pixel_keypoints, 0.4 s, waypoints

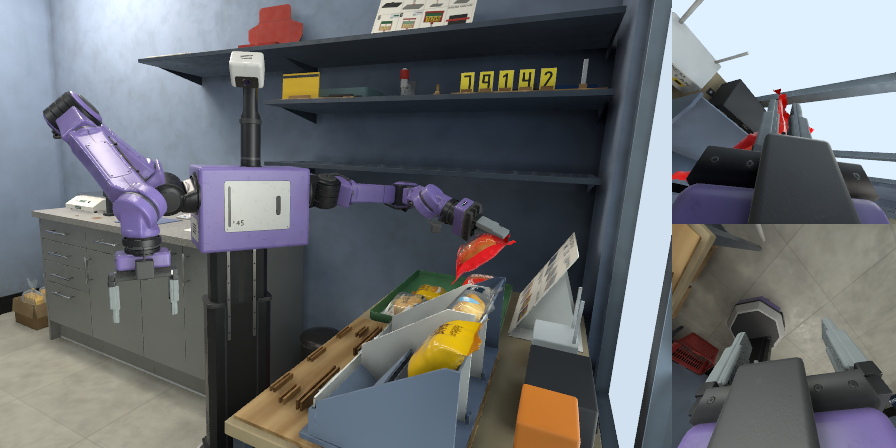R -381 174 830, -3 98 17, -88 5 -47, 94. L 401 31 1006, 69 44 -57, -11 -72 -69, 17. Base. Camera 1359, 3 -98 -17

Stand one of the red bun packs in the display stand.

R307541500 L624520505667545506664558501 B500500500
